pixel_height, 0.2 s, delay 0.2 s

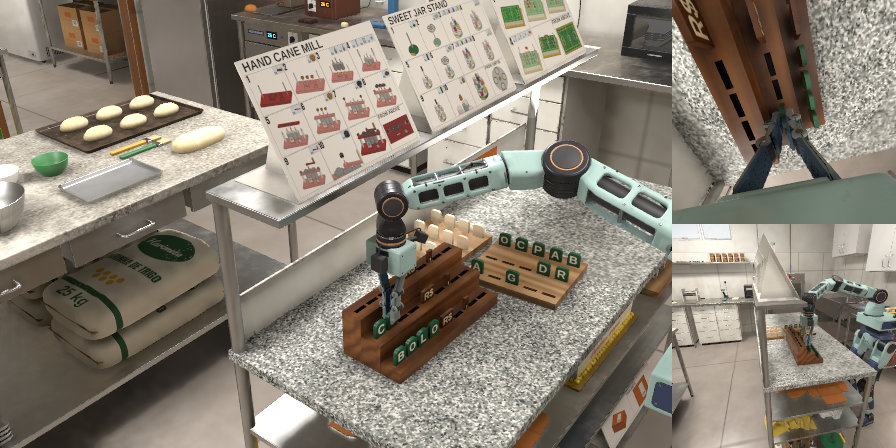R 89 927 1293, 0 100 0, 74 0 -68, 8. Base. Camera 1046, -2 48 88, 100 4 0

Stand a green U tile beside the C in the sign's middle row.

R390311116500500500510 B500500500
